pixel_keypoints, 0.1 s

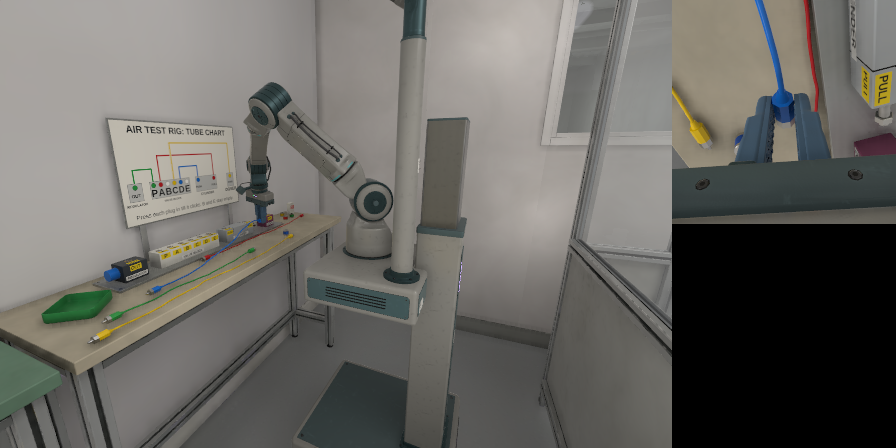R -305 -19 1238, -3 91 40, -85 -24 47, 15. Base. Camera 376, -1 -97 -25

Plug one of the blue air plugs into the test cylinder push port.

R425443503425486496422484491 B500500500
